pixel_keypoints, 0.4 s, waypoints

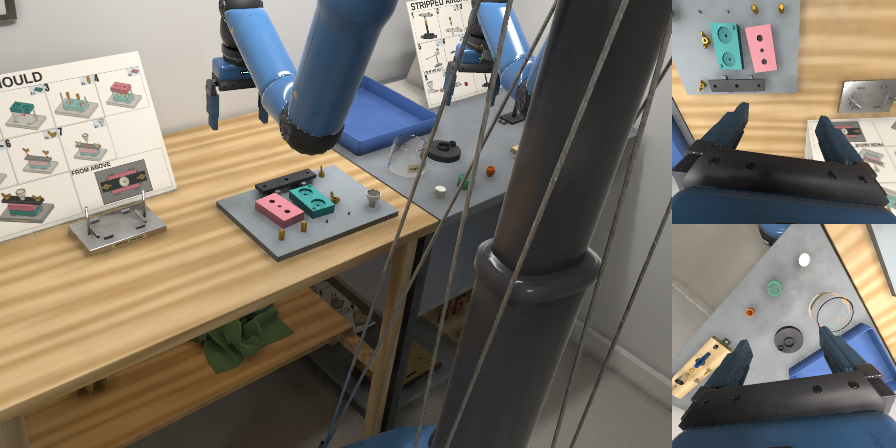R 304 -285 1626, -10 82 56, -98 1 -19, 94. L -193 -209 1408, -10 82 56, -89 18 -42, 94. Base. Camera 844, 10 -82 -56

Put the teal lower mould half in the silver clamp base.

R642238499654314500607312499 L469327554446412554482399550 B500500500
